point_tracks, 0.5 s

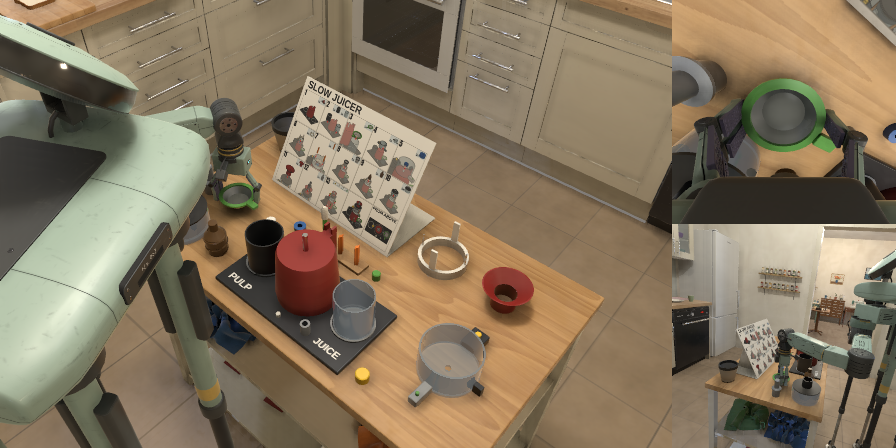R -257 -74 1604, 0 72 70, 97 17 -17, 93. Base. Camera 1100, -1 -72 -70
0: (231.2, 158.6, 1.520)
1: (216.4, 191.5, 1.613)
2: (257.3, 198.3, 1.594)
base: (0.000, 0.000, 0.000)

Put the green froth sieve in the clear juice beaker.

0: (247.7, 140.3, 1.428)
1: (235.6, 173.0, 1.531)
2: (270.3, 187.0, 1.492)
